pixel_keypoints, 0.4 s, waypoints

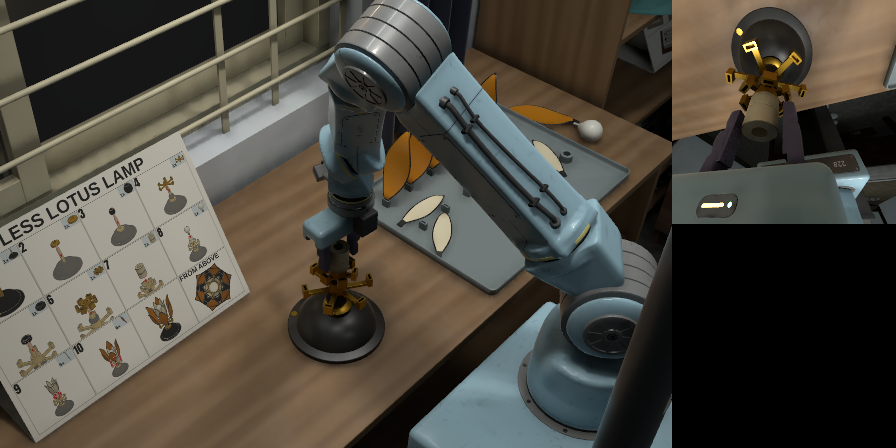R 21 36 1398, -1 74 67, 75 -44 49, 45. Base. Camera 1139, 2 -74 -67

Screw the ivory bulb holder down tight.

R503441503502551498501508509 B500500500
